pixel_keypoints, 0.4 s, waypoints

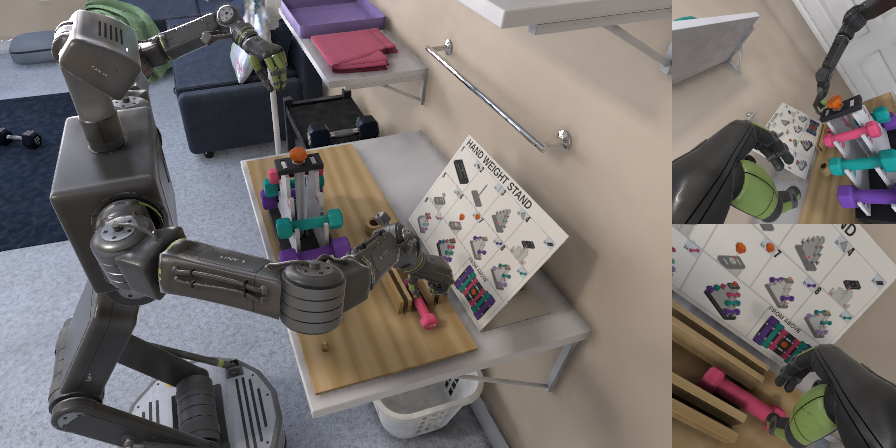R 206 153 1122, 0 76 66, 96 -19 21, 32, tips 15 23 124, 23 70 126, 6 71 126, -10 40 66, -21 39 60. L -166 -371 1328, 33 88 35, -65 -6 76, 26, tips 14 -26 124, 23 -67 125, 6 -68 125, -10 -41 65, -22 -39 59. Base. Camera 953, -1 -75 -66

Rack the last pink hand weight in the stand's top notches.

R596542499579602500599596499t499500500m500500500r500500500l500500499 L421224505433293501441290504t500500500m500500500r500500500l501500500 B500500500
